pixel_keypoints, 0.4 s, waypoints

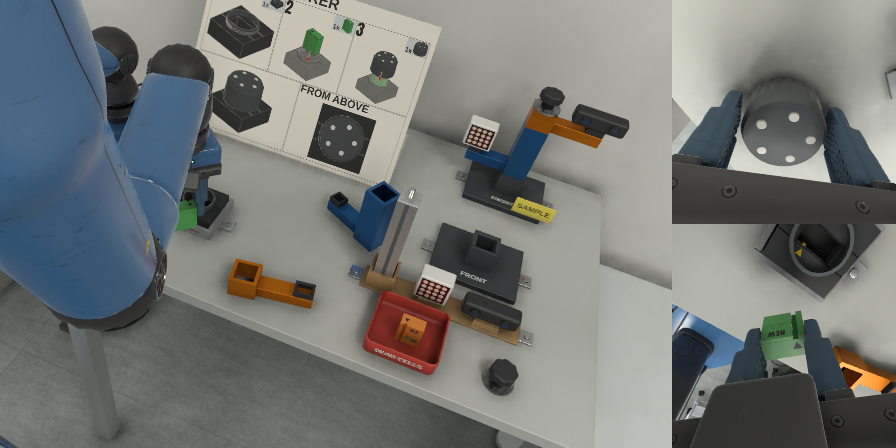R -224 -25 871, -17 68 71, 88 -21 42, 34. L -357 -89 1001, -17 68 71, 55 66 -51, 68. Base. Camera 1529, 17 -68 -71

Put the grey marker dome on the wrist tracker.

R349356504346460509354448499 L282334500 B501500500
